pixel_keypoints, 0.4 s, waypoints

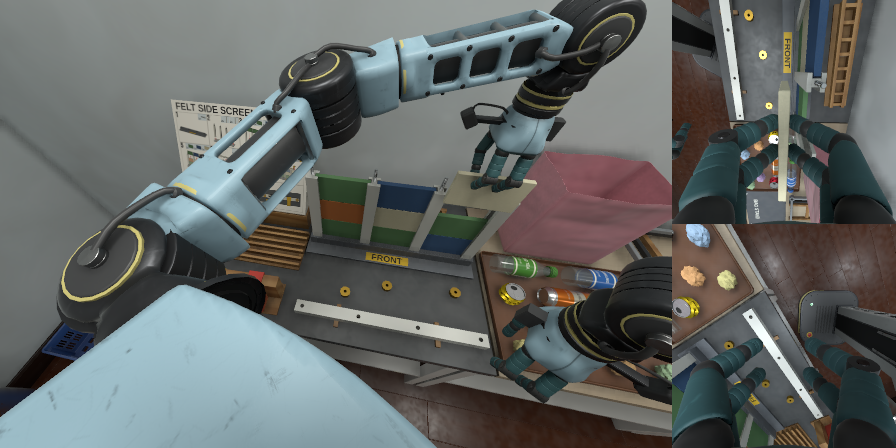R 286 206 376, 1 61 79, -65 61 -46, 42, tips 18 -29 131, 19 29 131, -19 29 131, -19 -29 131. L 278 -80 441, -1 62 79, 19 -77 61, 5, tips 19 10 130, 19 -11 130, -19 -11 130, -19 10 130. Base. Head 41 52. Camera 662, 0 -61 -79

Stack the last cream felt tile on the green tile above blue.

R737665502t500500500i500500500m500500500r500498500 L687320573648406555650416564t500495498i500510496m500510496r500490496 B500500500
